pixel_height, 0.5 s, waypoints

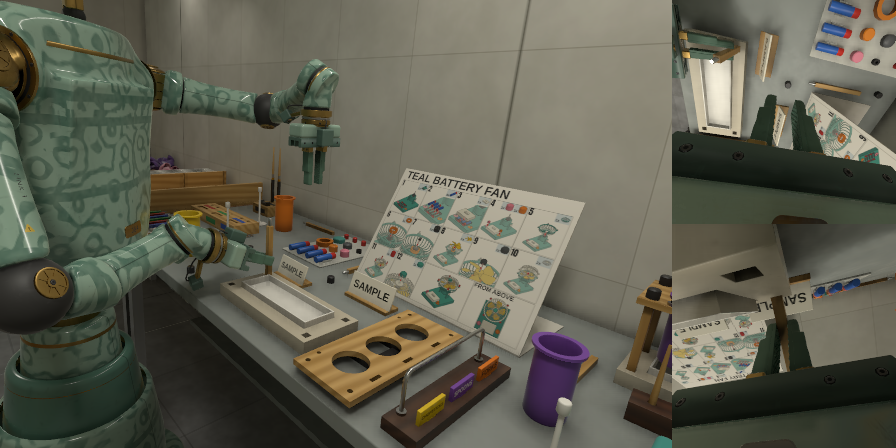R -133 329 870, 69 37 63, -67 0 74, 11. L -41 155 940, 1 100 1, 75 -1 66, 19. Base. Camera 395, 2 26 96, 100 -7 0

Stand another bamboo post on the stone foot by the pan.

R253233138481494518512 L332196196537554494500 B500500500
